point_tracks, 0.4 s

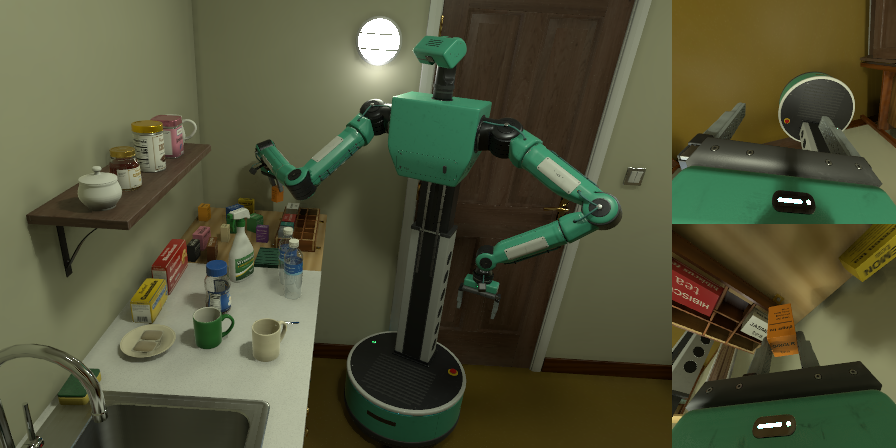R -271 -168 2166, 17 76 62, -75 -31 58, 35. L 498 305 1662, -6 91 41, -87 -24 42, 110. Base. Camera 1804, 6 -91 -41
0: (270.0, 165.1, 2.092)
1: (280.6, 188.5, 2.150)
2: (272.5, 185.3, 2.183)
10: (481.0, 279.5, 1.613)
11: (456.9, 302.9, 1.689)
12: (493.4, 314.5, 1.634)
base: (0.000, 0.000, 0.000)

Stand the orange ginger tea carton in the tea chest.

0: (280.0, 169.0, 2.026)
1: (290.4, 194.2, 2.071)
2: (286.4, 190.7, 2.109)
10: (481.1, 279.5, 1.613)
11: (456.9, 302.9, 1.689)
12: (493.5, 314.5, 1.634)
